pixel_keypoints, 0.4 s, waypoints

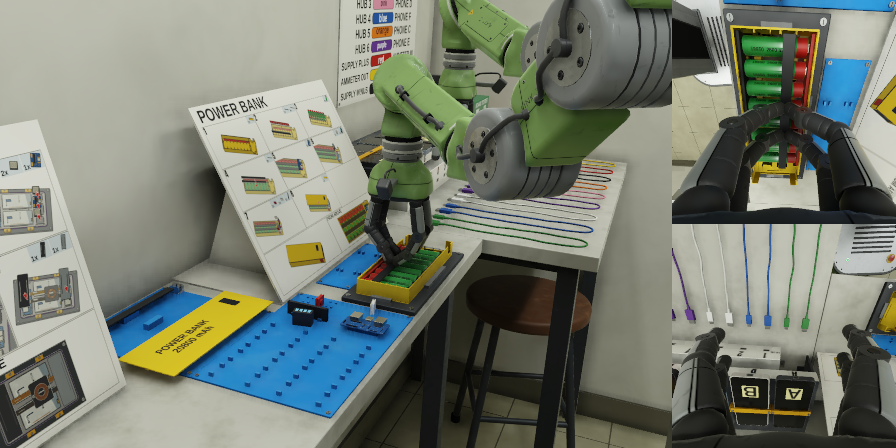R 225 -149 1361, -3 95 31, -32 29 -90, 126, tips 18 -74 147, 18 74 147, -18 74 147, -18 -75 146. L 95 45 1083, -1 95 31, -92 -14 38, 0, tips 18 6 146, 18 -6 146, -18 -7 146, -18 8 146. Base. Camera 420, 3 -95 -31

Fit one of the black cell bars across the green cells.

R620289499621372499608394499t500500500i500500500m500500500r500500500 L564430499551541500569545497t500506501i500494500m500494500r500505500 B500500500
